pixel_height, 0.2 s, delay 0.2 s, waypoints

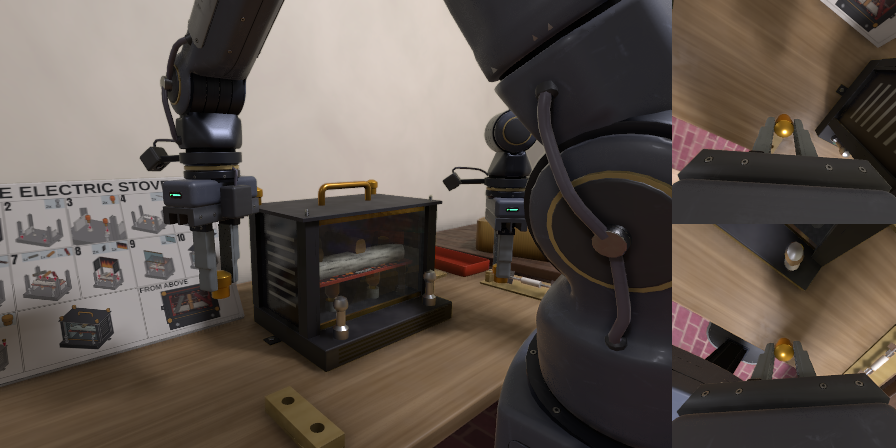R 279 192 640, 0 100 0, 23 0 97, 26. L -145 150 466, 1 100 0, 44 0 90, 26. Base. Camera 311, 0 18 98, 100 1 0

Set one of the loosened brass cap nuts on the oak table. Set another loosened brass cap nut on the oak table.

R513313043500540500474 L213350067500538500474 B500500500
